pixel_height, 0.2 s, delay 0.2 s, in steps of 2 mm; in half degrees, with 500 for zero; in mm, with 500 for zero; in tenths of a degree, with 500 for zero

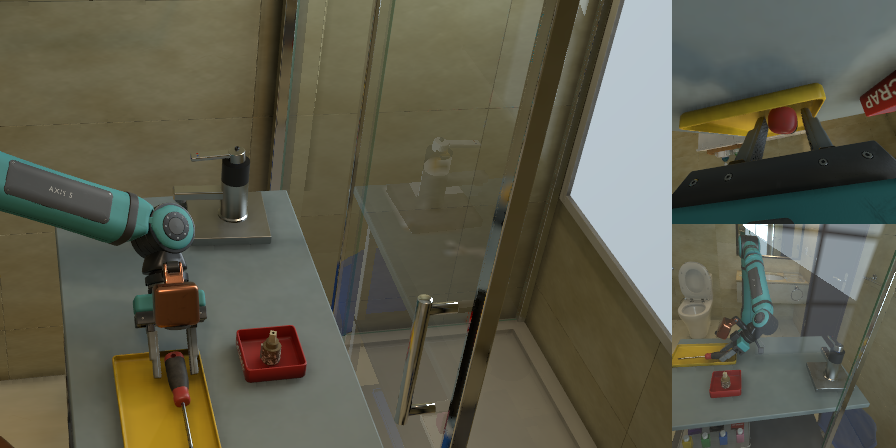R -124 1233 1290, 20 66 -73, 97 0 26, 47. Base. Camera 2104, 6 58 81, 99 -11 0

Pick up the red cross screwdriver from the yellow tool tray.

R175368435500500500497 B500500500
